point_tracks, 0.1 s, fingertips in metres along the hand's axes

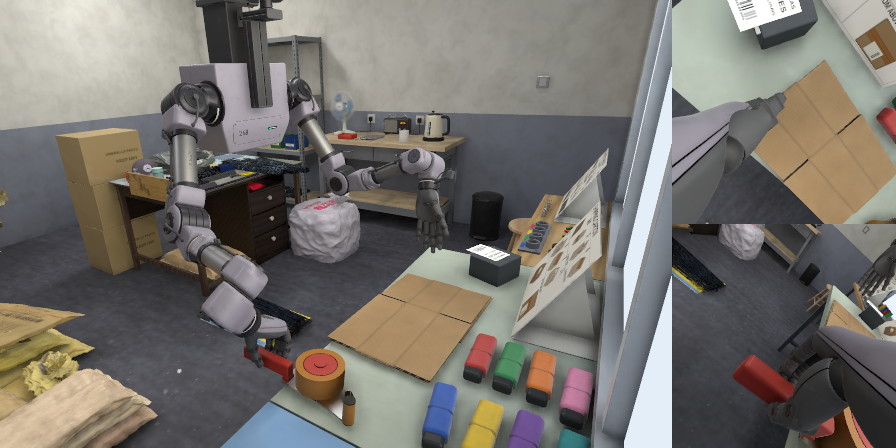R -161 304 927, 3 94 35, 49 -32 81, 19, tips 15 28 124, 22 62 126, 5 62 126, -12 62 123, -31 62 110. L 266 19 1231, -47 66 -58, -42 -75 -51, 30, tips 56 -104 74, 30 -143 97, 5 -153 102, -20 -144 98, -44 -122 85. Base. Camera 646, -3 -94 -35
0: (259.2, 310.8, 0.885)
1: (258.8, 361.0, 0.912)
2: (269.7, 350.9, 0.943)
3 thumb: (0.015, 0.028, 0.124)
4 index: (0.022, 0.062, 0.126)
5 middle: (0.005, 0.062, 0.126)
6 ring: (-0.012, 0.062, 0.123)
7 little: (-0.031, 0.062, 0.110)
10: (435.7, 204.1, 1.301)
11: (420.2, 223.0, 1.218)
12: (425.3, 235.1, 1.244)
13 thumb: (0.056, -0.104, 0.074)
14 index: (0.030, -0.143, 0.097)
15 middle: (0.005, -0.153, 0.102)
16 ring: (-0.020, -0.144, 0.098)
17 little: (-0.044, -0.122, 0.085)
base: (0.000, 0.000, 0.000)

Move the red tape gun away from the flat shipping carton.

0: (256.4, 294.8, 0.871)
1: (256.1, 346.4, 0.897)
2: (267.2, 336.7, 0.929)
5 middle: (0.005, 0.063, 0.125)
6 ring: (-0.012, 0.062, 0.122)
7 little: (-0.031, 0.062, 0.109)
10: (435.4, 204.3, 1.301)
11: (420.0, 223.3, 1.219)
12: (424.9, 235.3, 1.244)
13 thumb: (0.056, -0.104, 0.075)
14 index: (0.030, -0.142, 0.098)
17 little: (-0.044, -0.123, 0.085)
